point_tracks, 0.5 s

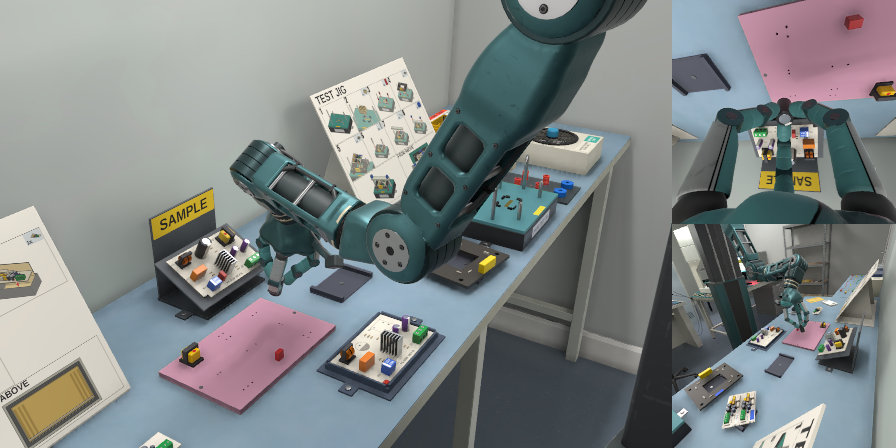R -92 88 1166, -23 72 66, -94 2 -35, 15, tips 0 -14 152, 14 8 152, -15 9 152. Base. Camera 692, 0 -90 -44
0: (292.4, 224.4, 1.087)
1: (288.8, 276.3, 1.172)
2: (267.9, 277.4, 1.160)
3: (0.000, -0.014, 0.152)
4: (0.014, 0.008, 0.152)
5: (-0.015, 0.009, 0.152)
base: (0.000, 0.000, 0.000)

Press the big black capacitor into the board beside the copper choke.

0: (324.8, 242.7, 1.057)
1: (305.7, 288.2, 1.145)
2: (297.3, 279.0, 1.150)
3: (0.000, 0.003, 0.142)
4: (-0.010, -0.005, 0.137)
5: (0.007, -0.004, 0.137)
